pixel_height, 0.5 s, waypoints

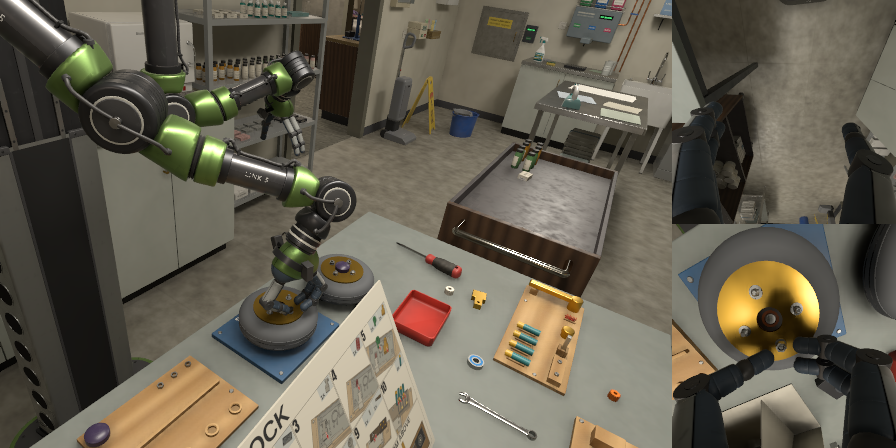R -14 566 630, 4 100 1, 79 -4 62, 18, tips 0 -18 130, 12 17 131, -12 16 130. L -110 455 1229, 9 99 10, -79 1 61, 126, tips 0 75 145, 12 -74 147, -12 -74 147. Base. Camera 648, 6 50 86, 99 -12 0

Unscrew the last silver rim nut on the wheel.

R288309081505644501501t500499500i500499500m500500500 L280141193 B500500500
